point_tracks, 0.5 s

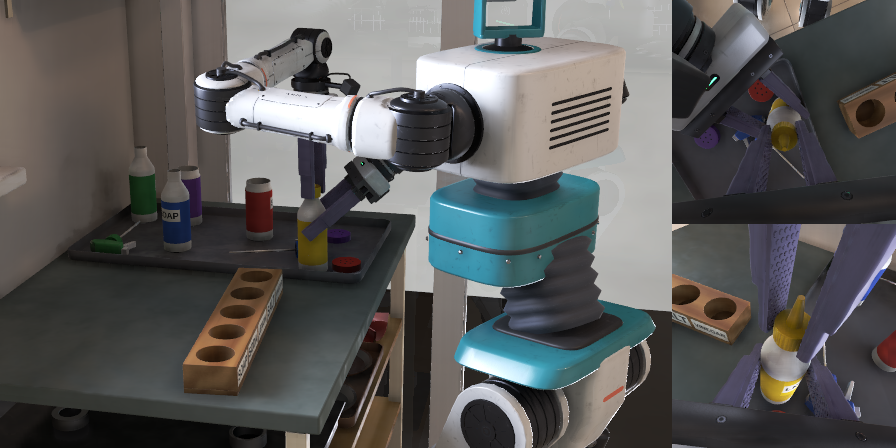R -51 6 1931, -76 65 9, -15 -31 94, 52. L -41 -64 1908, 1 95 31, -44 29 -85, 31. Base. Camera 701, 0 -95 -31
0: (356.9, 183.6, 1.920)
1: (310.0, 232.4, 1.897)
2: (304.9, 220.0, 1.964)
10: (310.8, 123.3, 1.871)
11: (305.7, 191.7, 1.886)
12: (318.5, 184.5, 1.930)
base: (0.000, 0.000, 0.000)

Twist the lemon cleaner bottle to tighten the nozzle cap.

0: (358.3, 183.9, 1.919)
1: (310.8, 231.6, 1.901)
2: (306.4, 221.2, 1.958)
10: (310.0, 123.3, 1.872)
11: (300.0, 188.3, 1.908)
12: (321.1, 187.7, 1.911)
